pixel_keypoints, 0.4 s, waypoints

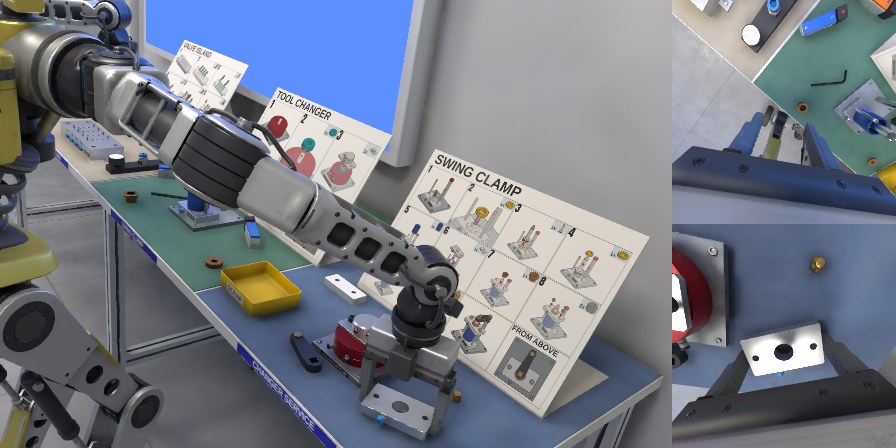R 88 253 836, -12 91 39, 87 29 -40, 96. L -498 -254 1368, -12 91 40, 92 25 -30, 57. Base. Camera 567, 12 -91 -40

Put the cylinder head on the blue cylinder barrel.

R578658496530745494599790500 L279251500294336500267326499 B500500500
